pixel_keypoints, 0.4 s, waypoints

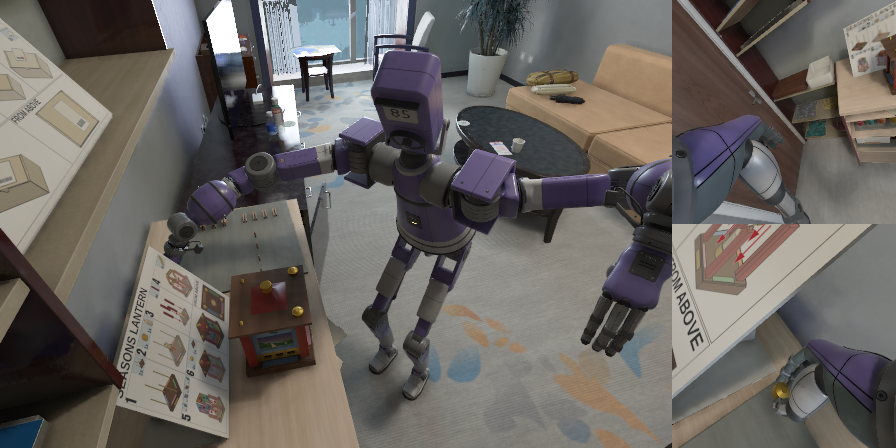R -502 213 1126, 7 75 66, -71 50 -49, 17, tips 15 33 124, 24 66 125, 6 64 125, -10 41 57. L 447 157 609, 4 78 63, 66 -50 57, 96, tips 15 12 123, 21 -106 124, 4 -106 125, -13 -107 122. Base. Camera 893, -4 -77 -63

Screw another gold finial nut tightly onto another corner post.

R323557491343592488335598495t502519493i499490497m500491496r499501498 L796563498769605499752671499 B500500500
